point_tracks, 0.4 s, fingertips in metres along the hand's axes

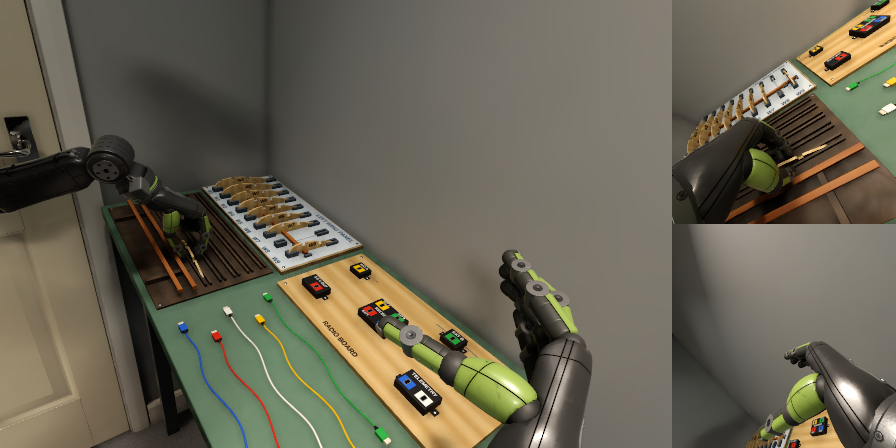R 94 57 320, -44 -53 72, 89 -36 27, 96, tips 15 -12 123, 21 106 124, 4 106 125, -13 107 122, -28 104 102. L -288 52 815, -1 92 39, -81 22 -54, 13, tips 15 -32 124, 23 -60 125, 6 -60 125, -10 -40 66, -21 -39 59. Base. Camera 484, 9 -87 -49
0: (594.3, 436.0, 0.233)
1: (392.2, 328.5, 0.304)
2: (513.5, 266.6, 0.336)
3 thumb: (0.015, -0.012, 0.123)
4 index: (0.021, 0.106, 0.124)
5 middle: (0.004, 0.106, 0.125)
6 ring: (-0.013, 0.107, 0.122)
7 little: (-0.028, 0.104, 0.102)
10: (181.3, 191.9, 0.768)
11: (181.0, 251.5, 0.807)
12: (197.6, 247.2, 0.824)
13 thumb: (0.015, -0.032, 0.124)
14 index: (0.023, -0.060, 0.125)
15 middle: (0.006, -0.060, 0.125)
16 ring: (-0.010, -0.040, 0.066)
17 little: (-0.021, -0.039, 0.059)
base: (0.000, 0.000, 0.000)

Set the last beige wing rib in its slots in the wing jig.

10: (181.4, 192.2, 0.769)
11: (182.1, 251.5, 0.809)
12: (196.7, 247.7, 0.825)
13 thumb: (0.014, -0.033, 0.124)
14 index: (0.022, -0.057, 0.124)
15 middle: (0.005, -0.057, 0.124)
16 ring: (-0.010, -0.040, 0.065)
